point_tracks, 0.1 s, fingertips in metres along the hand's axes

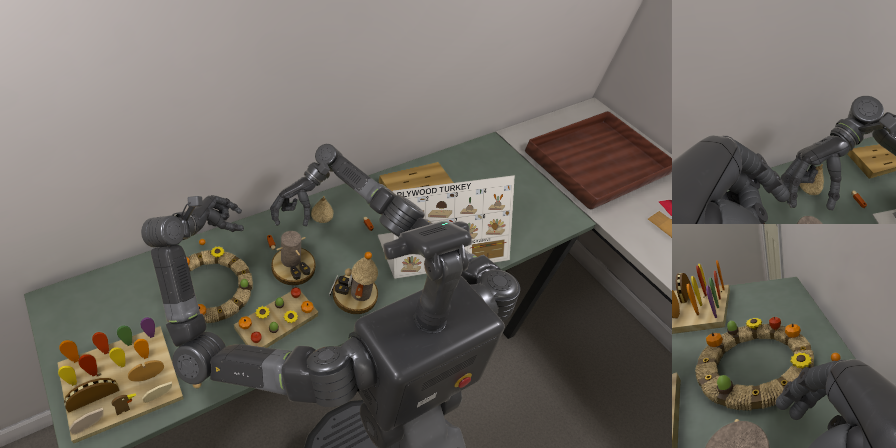R -134 -8 1615, -6 98 17, -100 -5 -7, 67, tips 15 6 124, 24 88 126, 7 88 125, -10 40 66, -21 39 59. L -251 -14 1375, 76 29 59, 21 75 -63, 27, tips 15 -18 124, 15 -76 126, 6 -44 74, -10 -40 66, -22 -39 60. Base. Camera 1374, 7 -65 -75
0: (292.2, 180.4, 1.595)
1: (304.9, 221.0, 1.618)
2: (275.8, 219.6, 1.612)
3 thumb: (0.015, 0.006, 0.124)
4 index: (0.024, 0.088, 0.126)
5 middle: (0.007, 0.088, 0.125)
6 ring: (-0.010, 0.040, 0.066)
7 little: (-0.021, 0.039, 0.059)
10: (193.9, 203.0, 1.305)
11: (237.5, 224.4, 1.360)
12: (235.8, 210.8, 1.390)
13 thumb: (0.015, -0.018, 0.124)
14 index: (0.015, -0.076, 0.126)
15 middle: (0.006, -0.044, 0.074)
16 ring: (-0.010, -0.040, 0.066)
17 little: (-0.022, -0.039, 0.060)
base: (0.000, 0.000, 0.000)

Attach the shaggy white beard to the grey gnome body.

0: (292.2, 180.5, 1.595)
1: (304.8, 221.1, 1.618)
2: (275.8, 219.6, 1.612)
3 thumb: (0.014, -0.005, 0.124)
4 index: (0.019, 0.100, 0.126)
5 middle: (0.005, 0.054, 0.105)
7 little: (-0.021, 0.039, 0.058)
10: (193.9, 202.9, 1.305)
11: (237.5, 224.4, 1.361)
12: (235.9, 210.8, 1.390)
16 ring: (-0.010, -0.040, 0.065)
17 little: (-0.021, -0.039, 0.060)
